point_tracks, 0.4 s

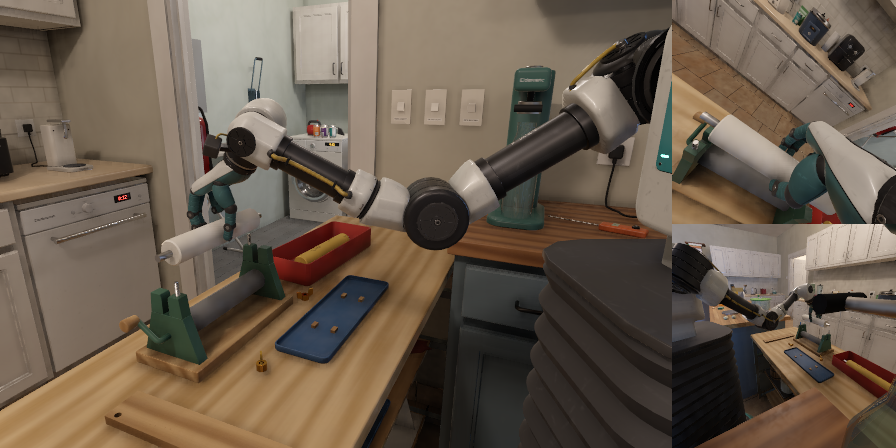R -221 14 774, 0 96 29, -90 -12 41, 37, tips 15 21 124, 24 73 125, 6 73 125, -10 42 56, -22 42 51. Base. Camera 1243, 0 -96 -29
0: (208.5, 165.7, 0.739)
1: (227.0, 232.8, 0.762)
2: (202.5, 228.8, 0.786)
3: (0.015, 0.021, 0.124)
4: (0.024, 0.073, 0.125)
5: (0.006, 0.073, 0.125)
6: (-0.010, 0.042, 0.056)
7: (-0.022, 0.042, 0.051)
base: (0.000, 0.000, 0.000)

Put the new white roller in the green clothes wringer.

0: (209.7, 184.8, 0.748)
1: (224.8, 249.9, 0.775)
2: (206.9, 246.6, 0.792)
3: (0.019, 0.061, 0.109)
4: (0.022, 0.052, 0.119)
5: (0.005, 0.053, 0.118)
6: (-0.011, 0.042, 0.056)
